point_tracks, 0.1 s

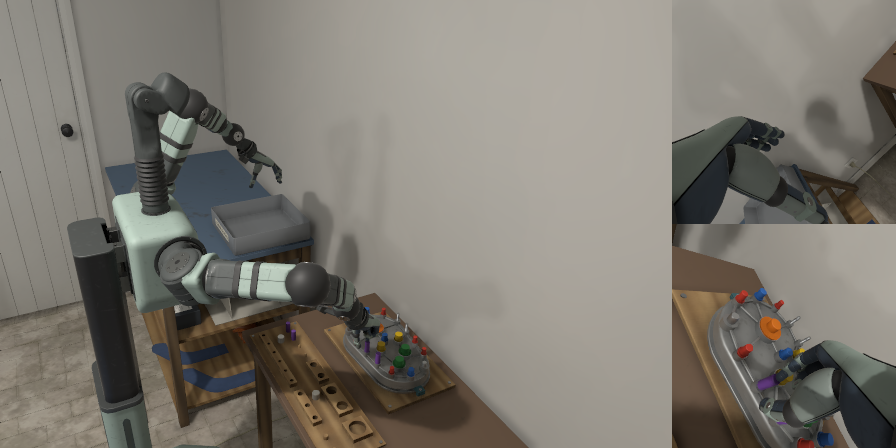R 75 321 1537, -3 88 47, 68 -33 66, 14, tips 13 21 105, 13 58 105, 5 36 60, -9 34 54. L -233 -137 1859, -3 88 47, -89 20 -42, 81, tips 13 10 103, 18 -89 104, 3 -89 105, -11 -90 102. Base. Camera 1108, 3 -88 -47
0: (365.1, 304.7, 1.480)
1: (358.4, 343.2, 1.525)
2: (366.4, 337.4, 1.548)
3: (0.013, 0.021, 0.105)
4: (0.013, 0.058, 0.105)
5: (0.005, 0.036, 0.060)
6: (-0.009, 0.034, 0.054)
10: (263.6, 147.5, 1.802)
11: (250.3, 184.3, 1.838)
12: (278.8, 179.3, 1.880)
13: (0.013, 0.010, 0.103)
14: (0.018, -0.089, 0.104)
15: (0.003, -0.089, 0.105)
16: (-0.011, -0.090, 0.102)
base: (0.000, 0.000, 0.000)

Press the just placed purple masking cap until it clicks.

0: (364.1, 310.2, 1.486)
1: (357.3, 348.5, 1.531)
2: (365.5, 342.6, 1.553)
4: (0.013, 0.059, 0.105)
5: (0.005, 0.037, 0.062)
6: (-0.009, 0.034, 0.055)
10: (263.6, 147.5, 1.803)
11: (250.3, 184.3, 1.838)
12: (278.8, 179.3, 1.881)
